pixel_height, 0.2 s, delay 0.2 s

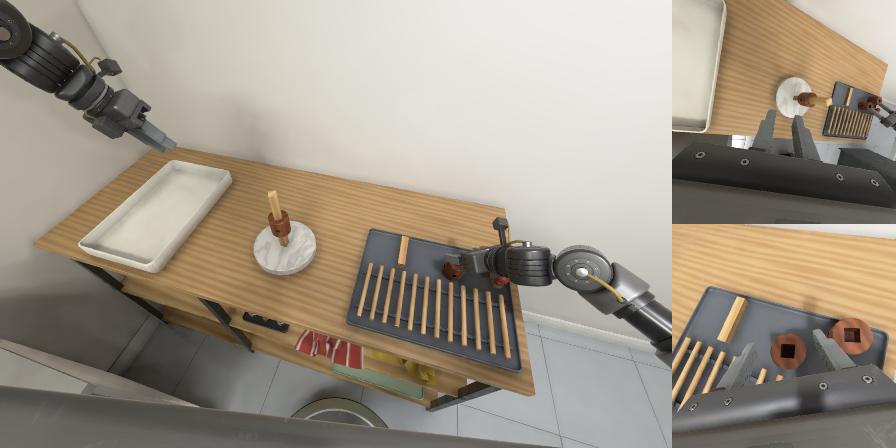R 354 619 405, -16 77 62, 97 0 24, 78. L -376 334 502, 38 89 24, 91 -32 -27, 24. Base. Camera 726, 0 77 64, 100 0 0

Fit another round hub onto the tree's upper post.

R456262060500501500500 L163144393 B500500500
